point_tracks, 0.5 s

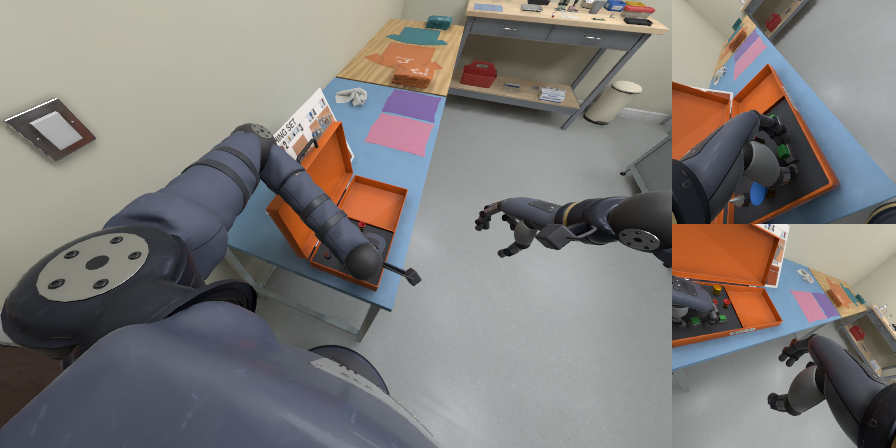R 335 30 477, -1 58 82, -22 -79 56, 52, tips 15 13 124, 24 81 125, 6 80 126, -10 40 66, -22 39 59. L 100 105 644, -3 56 83, -38 76 -53, 38, tips 15 -20 124, 23 -74 125, 7 -73 125, -10 -40 66, -21 -39 60. Base. Head 32 54. Camera 636, 0 -58 -81
0: (533.6, 199.7, 0.379)
1: (503.5, 251.8, 0.456)
2: (482.4, 223.7, 0.497)
3: (0.015, 0.013, 0.124)
4: (0.024, 0.081, 0.125)
5: (0.006, 0.080, 0.126)
6: (-0.010, 0.040, 0.066)
7: (-0.022, 0.039, 0.059)
10: (377.7, 238.8, 0.545)
11: (366.6, 268.4, 0.629)
12: (372.7, 251.3, 0.660)
13: (0.015, -0.020, 0.124)
14: (0.023, -0.074, 0.125)
15: (0.007, -0.073, 0.125)
16: (-0.010, -0.040, 0.066)
17: (-0.021, -0.039, 0.060)
base: (0.000, 0.000, 0.000)
head: (0.551, 0.950)

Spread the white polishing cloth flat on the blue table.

0: (533.5, 199.7, 0.379)
1: (503.5, 251.9, 0.456)
2: (482.4, 223.6, 0.497)
5: (0.006, 0.081, 0.126)
6: (-0.010, 0.040, 0.065)
7: (-0.021, 0.039, 0.059)
10: (381.5, 217.2, 0.493)
11: (368.5, 252.9, 0.577)
12: (376.0, 234.5, 0.609)
13: (0.015, -0.018, 0.124)
14: (0.023, -0.076, 0.125)
15: (0.007, -0.076, 0.125)
16: (-0.010, -0.041, 0.066)
17: (-0.021, -0.039, 0.059)
head: (0.548, 0.951)
